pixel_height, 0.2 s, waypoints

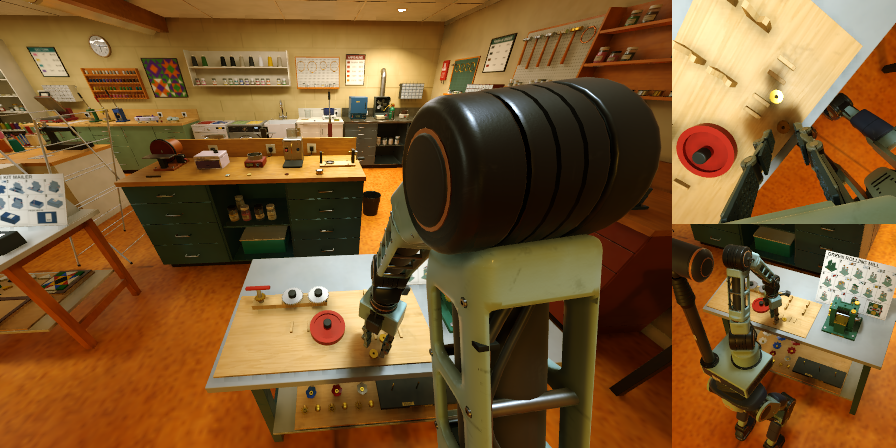R 109 611 343, 0 100 1, 82 1 -57, 36. Base. Camera 678, 0 54 84, 100 0 0

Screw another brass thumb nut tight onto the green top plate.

R374344066500500500500 B500500500
